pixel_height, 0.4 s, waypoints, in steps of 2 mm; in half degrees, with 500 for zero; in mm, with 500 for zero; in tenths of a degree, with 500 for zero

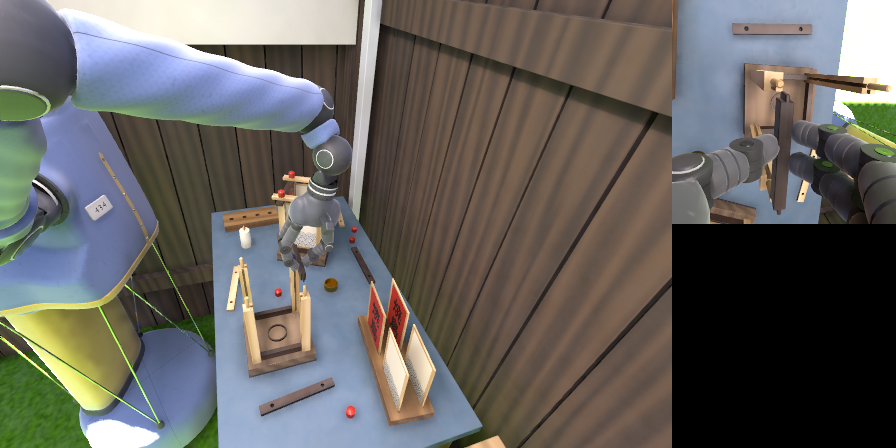R -58 534 576, -24 97 -8, -92 -26 -29, 8, tips 0 -16 176, 15 15 177, -15 14 178. Base. Camera 1626, 3 60 80, 100 -5 0

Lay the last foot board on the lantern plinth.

R299261541500499500492t500510496i500493497m500492497 B500500500
